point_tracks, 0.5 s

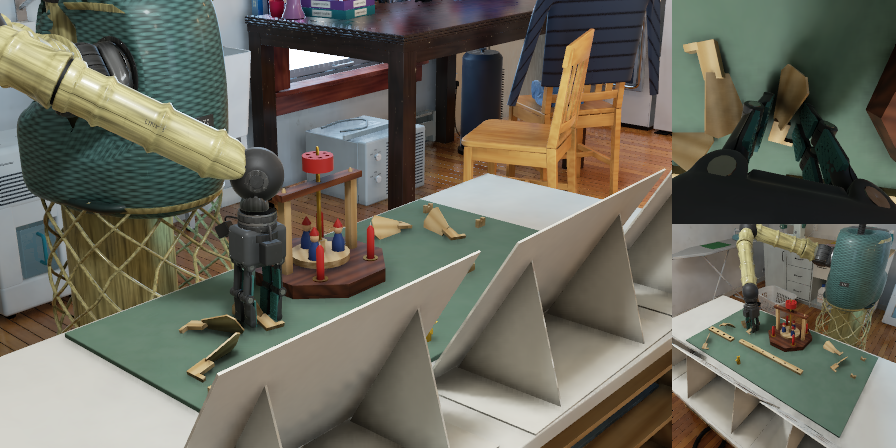R -128 141 1588, -1 95 31, 80 -18 58, 36. Base. Camera 702, -2 -94 -34
0: (256.6, 239.7, 1.551)
1: (242.9, 312.1, 1.572)
2: (271.6, 304.3, 1.604)
base: (0.000, 0.000, 0.000)

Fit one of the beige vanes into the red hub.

0: (256.4, 239.8, 1.550)
1: (248.9, 310.6, 1.578)
2: (265.6, 306.0, 1.597)
